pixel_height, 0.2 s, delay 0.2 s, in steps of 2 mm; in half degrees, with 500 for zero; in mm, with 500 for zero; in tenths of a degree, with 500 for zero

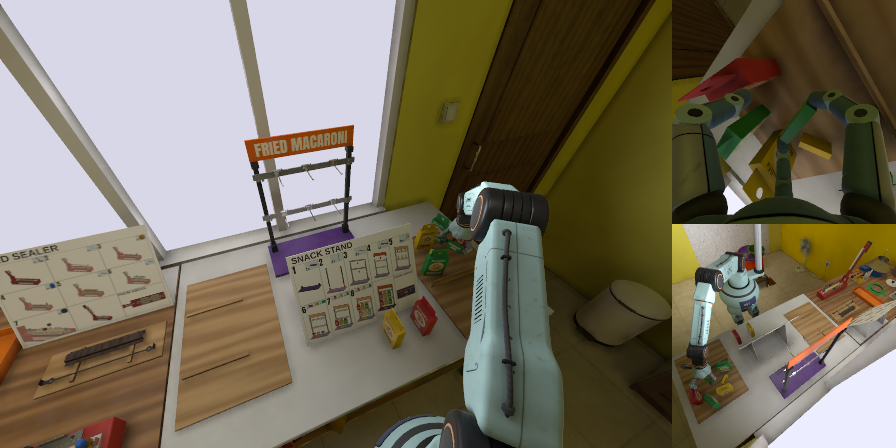R 490 695 689, 25 93 27, -70 36 -61, 71, tips 0 -49 147, 36 19 147, -36 20 147. Base. Camera 1578, 0 66 75, 100 0 0

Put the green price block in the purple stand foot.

R457239445501501500486t500501500i495499499m505499499 B500500500
